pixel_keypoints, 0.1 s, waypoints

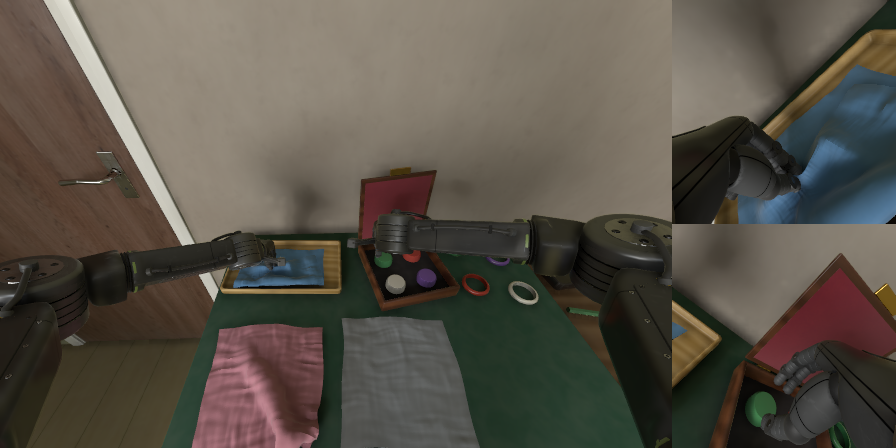R 108 60 667, 2 65 76, 10 -75 65, 30, tips 13 18 104, 20 61 105, 5 61 105, -8 34 55, -18 33 49. L -188 117 748, 0 72 70, 0 70 -72, 0, tips 13 -32 106, 21 -41 105, 7 -41 106, -8 -34 50, -17 -33 45. Base. Head 0 41. Camera 607, 0 -75 -66

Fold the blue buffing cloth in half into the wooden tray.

R546486500541547497541519504t500500500m500500501r500500500l500500500 L427508504435555503435546503t502480492i496508496m497509495r499500498l500499498 B500500500 E502500
